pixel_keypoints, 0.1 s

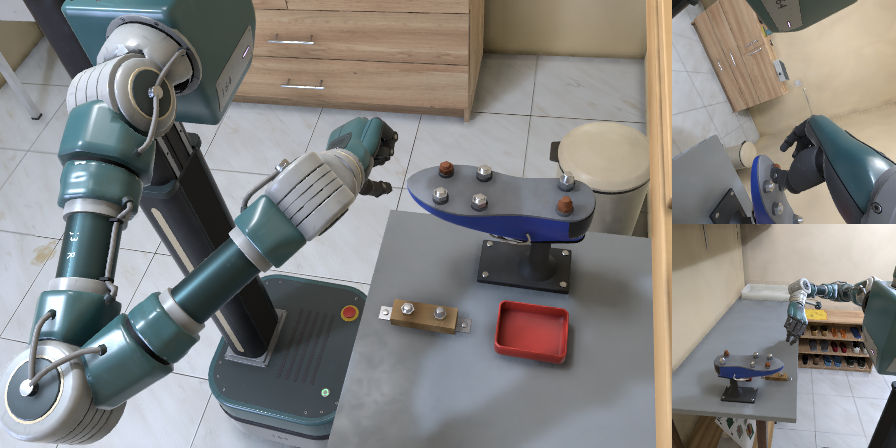R 61 -69 857, 59 25 77, -15 -90 40, 15, tips 15 26 125, 15 68 125, 6 43 74, -10 40 66, -21 39 59. Base. Camera 896, -16 -60 -78

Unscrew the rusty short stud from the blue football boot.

R514351503561421506556394505t500500499i500500500m500500500r500500500l500500500 B500500500
